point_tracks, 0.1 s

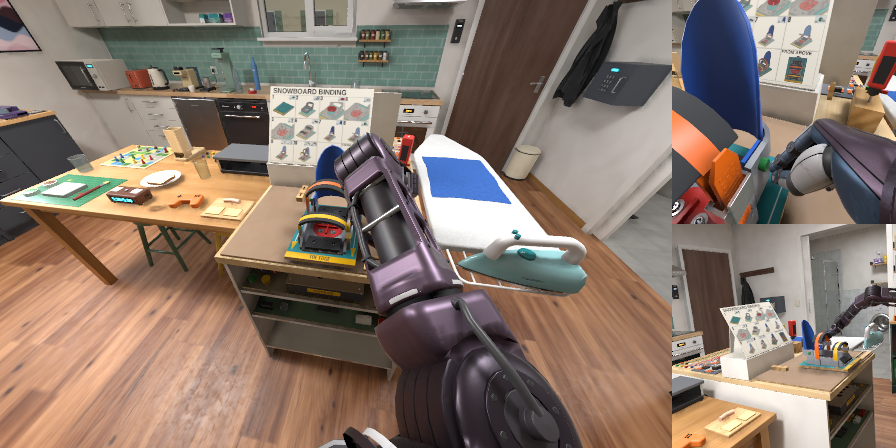R 81 -71 761, -61 55 57, 14 -63 76, 0, tips 12 34 104, 20 40 105, 5 41 105, -8 35 51, -18 34 46. Base. Head -43 39. Camera 522, 0 -77 -64
0: (384.8, 178.7, 0.692)
1: (358.6, 203.9, 0.753)
2: (359.0, 200.6, 0.768)
3: (0.012, 0.034, 0.104)
4: (0.020, 0.040, 0.105)
5: (0.005, 0.041, 0.105)
6: (-0.008, 0.035, 0.051)
7: (-0.018, 0.034, 0.046)
base: (0.000, 0.000, 0.000)
head: (-0.747, 0.687)

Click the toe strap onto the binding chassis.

0: (388.9, 178.7, 0.690)
1: (362.3, 203.9, 0.751)
2: (362.6, 200.6, 0.766)
3: (0.012, 0.037, 0.102)
4: (0.020, 0.040, 0.104)
5: (0.005, 0.039, 0.105)
